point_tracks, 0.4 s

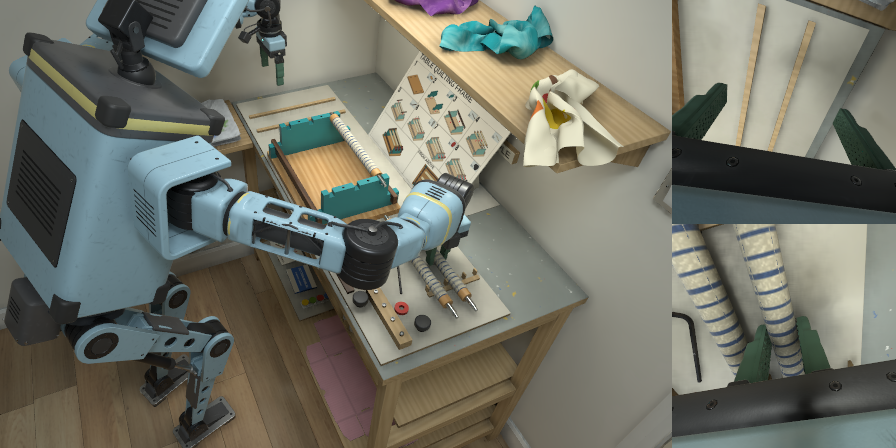R 243 80 1284, -3 70 71, 91 -27 31, 27. L -191 -456 1593, -3 70 71, -45 -65 62, 110. Base. Camera 992, 3 -70 -71
0: (444.3, 221.2, 1.198)
1: (427.2, 259.1, 1.277)
2: (444.0, 253.3, 1.291)
10: (268.9, 32.1, 1.508)
11: (263.4, 60.6, 1.633)
12: (279.7, 80.9, 1.553)
base: (0.000, 0.000, 0.000)

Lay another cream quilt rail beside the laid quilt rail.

0: (444.9, 218.6, 1.193)
1: (432.6, 255.2, 1.275)
2: (439.7, 252.7, 1.281)
